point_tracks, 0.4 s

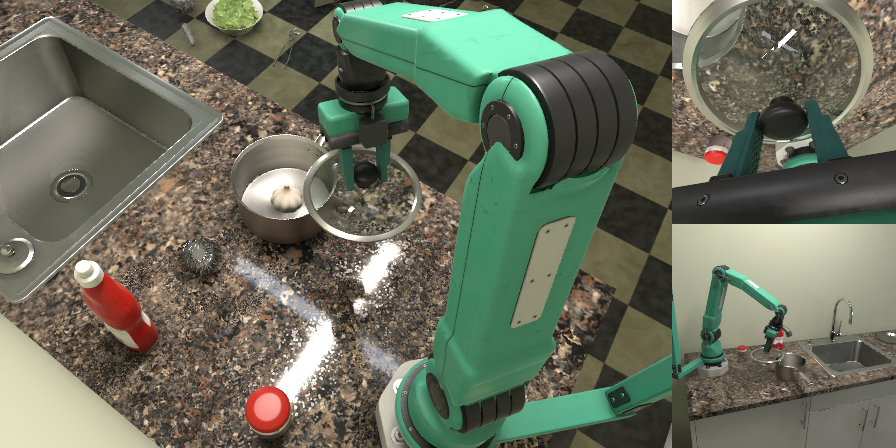R 43 -69 753, 6 74 67, 94 -26 20, 40. Camera 791, 4 -53 -85
0: (362.0, 100.6, 0.673)
1: (344.9, 180.4, 0.747)
2: (383.7, 170.2, 0.759)

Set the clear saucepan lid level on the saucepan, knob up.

0: (293.9, 74.7, 0.697)
1: (291.5, 154.4, 0.772)
2: (321.4, 142.6, 0.786)
